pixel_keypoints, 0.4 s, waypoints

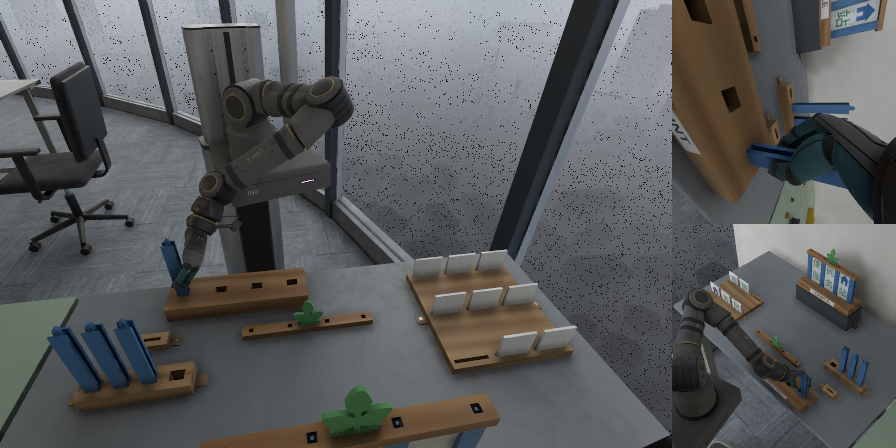R -341 122 775, -59 72 37, 19 57 -80, 13, tips 11 26 104, 17 52 105, 4 52 105. Base. Camera 625, 2 -82 -57

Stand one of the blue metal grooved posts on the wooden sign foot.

R369529507346582501344591514t503515496i500492497m500496499
